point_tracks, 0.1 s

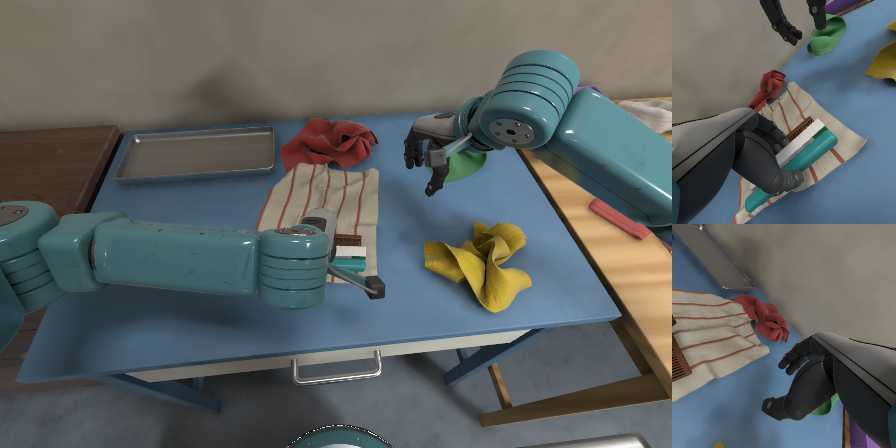R 141 -82 518, 0 59 81, -27 -78 57, 50, tips 15 14 124, 21 79 126, 4 80 125. L -20 52 527, 1 51 86, -4 86 -51, 36, tips 15 -20 124, 21 -71 125, 5 -71 126. Base. Head -6 54. Camera 1261, 0 -58 -81
0: (440.8, 109.4, 0.421)
1: (430.2, 188.8, 0.498)
2: (412.1, 159.3, 0.538)
3: (0.015, 0.014, 0.124)
4: (0.021, 0.079, 0.126)
5: (0.004, 0.080, 0.125)
10: (319.2, 215.6, 0.425)
11: (321.8, 269.3, 0.513)
12: (323.9, 239.2, 0.542)
13: (0.015, -0.020, 0.124)
14: (0.021, -0.071, 0.125)
15: (0.005, -0.071, 0.126)
base: (0.000, 0.000, 0.000)
head: (-0.100, 0.948)

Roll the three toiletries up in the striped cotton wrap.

0: (440.9, 109.4, 0.421)
1: (430.3, 188.8, 0.498)
2: (412.1, 159.3, 0.538)
10: (319.0, 210.3, 0.430)
11: (321.9, 260.2, 0.522)
12: (323.4, 238.5, 0.543)
13: (0.015, -0.030, 0.123)
14: (0.021, -0.066, 0.124)
15: (0.005, -0.067, 0.125)
